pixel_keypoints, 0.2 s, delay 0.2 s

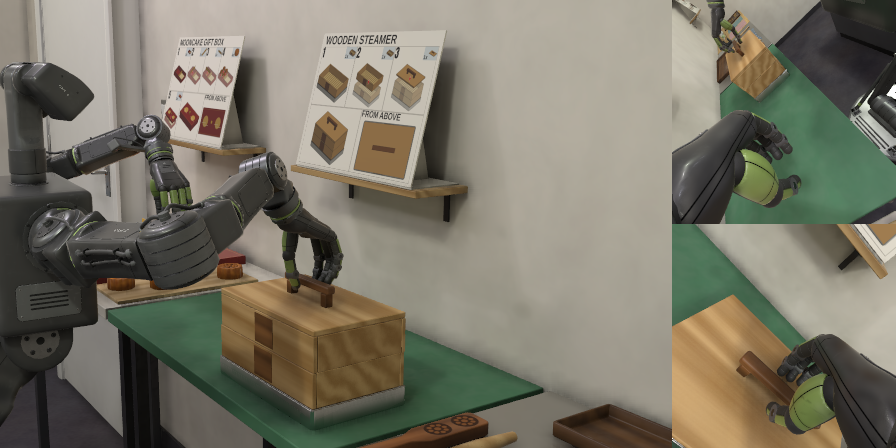R -51 97 1554, 2 98 17, 72 -13 68, 34, tips 15 22 124, 20 72 125, 4 72 125, -13 72 122, -27 73 109. L -394 -9 2030, 0 98 19, -49 -16 86, 28, tips 15 -26 124, 21 -68 126, 4 -69 125, -13 -69 122, -27 -70 110. Base. Camera 597, 0 -98 -19

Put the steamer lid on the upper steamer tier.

R468460495459564496479557494t500500500i501500500m500500500r500500500l500500500 Lt500500500i501500500m500499500r500500500l500500500 B500500500
